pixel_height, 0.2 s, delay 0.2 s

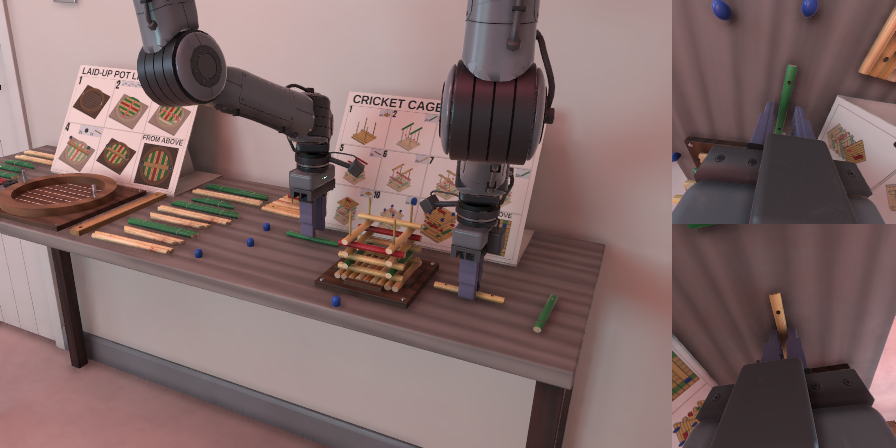R 230 488 922, 0 100 0, -47 0 -88, 12. L -40 470 1143, 0 100 0, 48 0 88, 28. Base. Camera 501, 0 38 93, 100 -1 0

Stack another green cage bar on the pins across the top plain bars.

R468279029500500500488 L312226032 B500500500
